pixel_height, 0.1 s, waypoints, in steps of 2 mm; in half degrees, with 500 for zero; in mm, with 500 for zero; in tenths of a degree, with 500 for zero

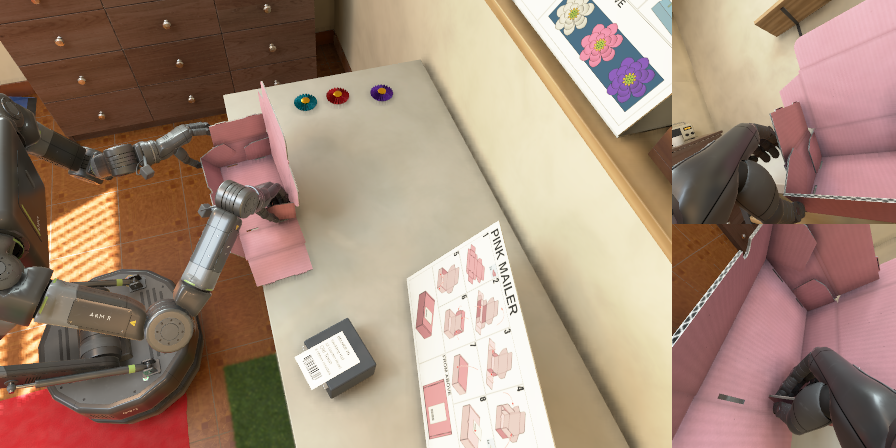R -154 1064 686, 37 92 -9, -1 10 99, 0, tips 13 35 124, 18 46 121, 5 48 123, -12 49 121, -27 49 109. L -334 1007 853, 68 71 18, -47 61 -64, 69, tips 13 -5 124, 22 -90 124, 4 -88 125, -12 -88 122, -28 -91 109. Base. Camera 1878, 1 85 53, 100 -1 0

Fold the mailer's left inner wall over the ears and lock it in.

R274220396498500503500t507533485i501491496m500495498r500498499l500500500 L214150438498510502506t502502500i501495501m500497500r500497500l500500500 B500500499
